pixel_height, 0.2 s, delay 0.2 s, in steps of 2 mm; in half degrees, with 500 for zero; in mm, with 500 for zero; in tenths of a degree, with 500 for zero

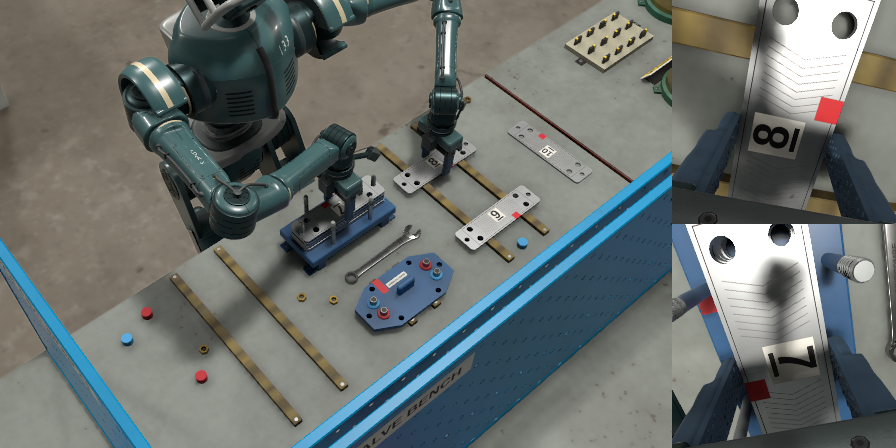R 1 1448 1157, 0 100 -1, 64 0 -77, 63. L 243 1524 1356, 0 100 0, 63 0 -78, 63. Base. Camera 2364, 0 80 61, 100 0 0

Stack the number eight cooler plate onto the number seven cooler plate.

R337205456500500500490 L435160420500500500490
